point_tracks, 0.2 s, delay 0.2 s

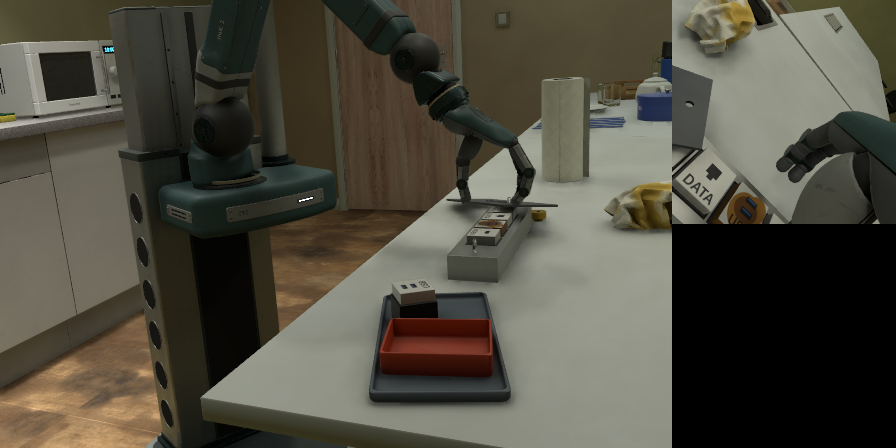R 235 -44 1024, 3 99 14, 91 3 -41, 62, tips 15 8 124, 21 85 126, 5 85 125. Base. Camera 318, -8 -97 -24
0: (491.0, 113.3, 1.007)
1: (463.7, 193.3, 1.041)
2: (518.3, 194.2, 1.008)
3: (0.015, 0.008, 0.124)
4: (0.021, 0.085, 0.126)
5: (0.005, 0.085, 0.125)
base: (0.000, 0.000, 0.000)

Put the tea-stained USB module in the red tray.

0: (490.6, 118.5, 1.008)
1: (463.3, 198.3, 1.042)
2: (518.0, 199.3, 1.009)
5: (0.005, 0.086, 0.125)
